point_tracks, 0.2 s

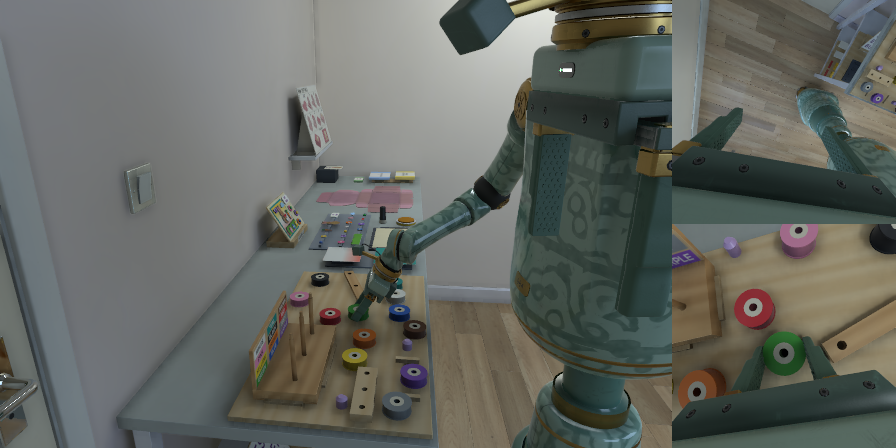R 56 218 1190, -50 79 35, 15 -32 94, 51. L 155 15 293, 3 95 32, 1 -32 95, 110. Base. Camera 611, -3 -95 -31
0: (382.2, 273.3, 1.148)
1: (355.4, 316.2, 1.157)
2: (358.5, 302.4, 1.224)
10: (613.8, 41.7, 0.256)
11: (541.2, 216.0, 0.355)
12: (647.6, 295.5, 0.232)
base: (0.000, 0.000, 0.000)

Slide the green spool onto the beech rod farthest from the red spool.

0: (382.0, 271.4, 1.146)
1: (355.3, 313.6, 1.159)
2: (358.1, 301.3, 1.218)
10: (613.6, 41.8, 0.255)
11: (541.1, 216.1, 0.355)
12: (647.4, 295.6, 0.232)
